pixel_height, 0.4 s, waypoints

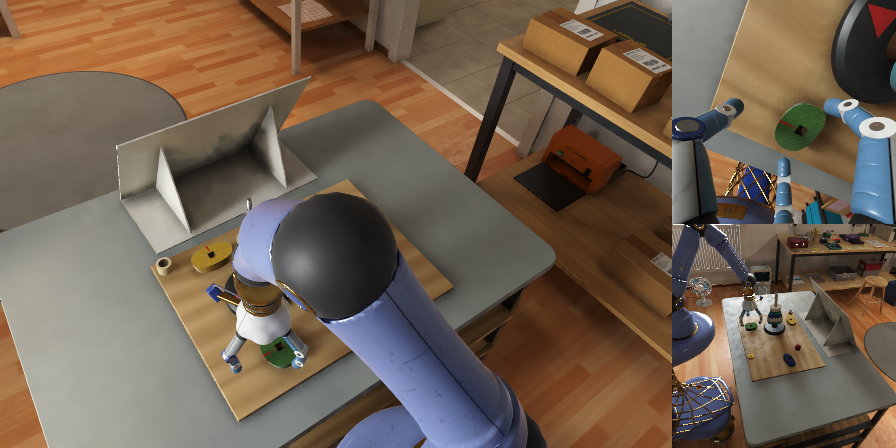R -71 810 427, 0 100 0, 81 0 59, 100, tips 0 -58 147, 50 29 147, -50 29 147. Base. Camera 861, 5 74 67, 100 -6 0

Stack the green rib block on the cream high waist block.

R266353031500500500479t500512500i490494500m510494500 B500500500
